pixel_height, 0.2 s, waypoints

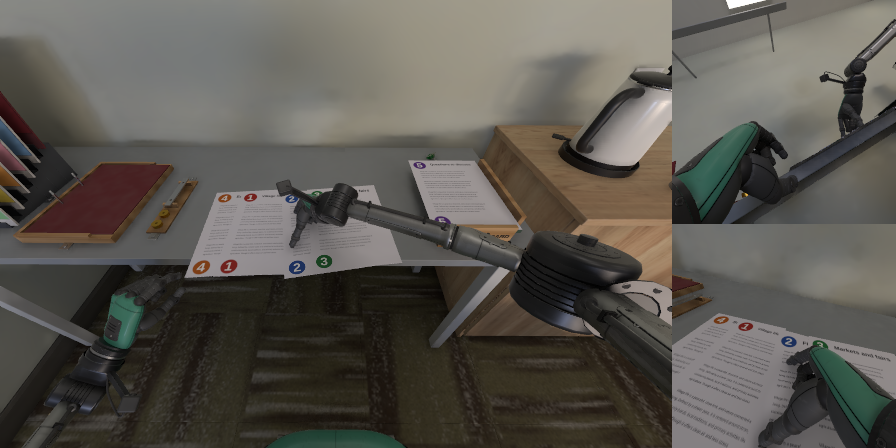R -106 470 441, -50 87 -2, -3 1 100, 72, tips 15 -12 123, 16 106 124, 6 44 75, -10 40 67, -21 40 60. L -343 479 273, 41 30 86, -13 95 -28, 15, tips 15 -26 124, 15 -68 125, 6 -44 75, -10 -40 66, -21 -40 59. Base. Head 0 36. Camera 482, 0 73 69, 100 0 0

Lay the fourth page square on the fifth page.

R294225009499500500499t499500500i500500500m500500500r500500500l500500500 L183279002500499500495t500495500i500503500m500500500r500500500l500500500 B500500500
